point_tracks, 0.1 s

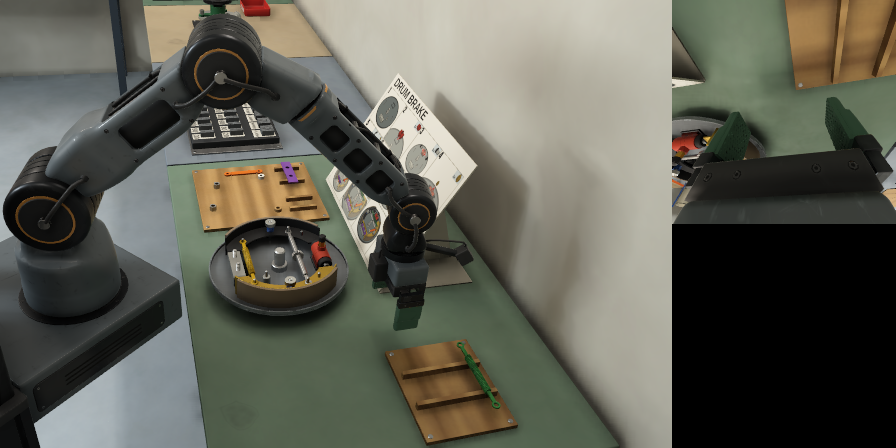R 96 125 1101, -7 82 56, 28 56 -78, 94. Base. Camera 807, 7 -83 -56
0: (403.0, 240.1, 1.034)
1: (382.0, 277.9, 1.146)
2: (406.0, 323.0, 1.057)
base: (0.000, 0.000, 0.000)

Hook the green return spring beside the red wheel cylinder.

0: (436.9, 255.1, 1.017)
1: (412.7, 292.3, 1.129)
2: (439.7, 339.3, 1.039)
